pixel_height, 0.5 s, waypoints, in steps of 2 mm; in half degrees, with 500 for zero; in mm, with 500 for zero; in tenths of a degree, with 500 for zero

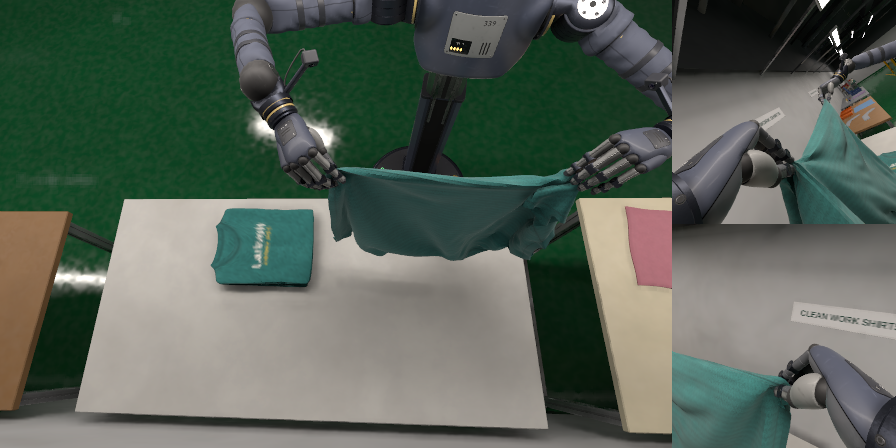R -38 625 320, 60 71 -37, 6 -50 -86, 0, tips 16 43 125, 21 55 127, 3 50 126, -13 47 122, -28 48 109. L 390 625 313, -66 71 -26, 66 71 26, 0, tips 15 -39 125, 21 -52 126, 3 -48 125, -12 -47 122, -28 -49 110. Base. Camera 2107, -6 94 34, 100 6 0

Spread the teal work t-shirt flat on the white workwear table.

R336179740495503504500t505540477i497474488m503487492r500500500l500500500 L573176739504464502500t505458476i497525488m502510494l500500500
